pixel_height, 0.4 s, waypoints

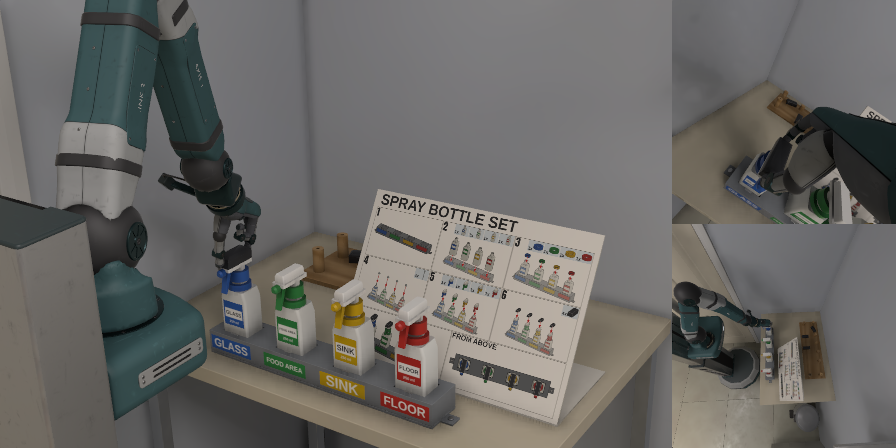R -202 694 1600, -18 98 12, 57 1 82, 37, tips 16 13 124, 15 84 125, 6 45 63. Base. Camera 889, -1 38 93, 100 4 0

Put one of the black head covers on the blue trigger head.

R233258184499500500485t500518497i501482498m500500501 B500500500
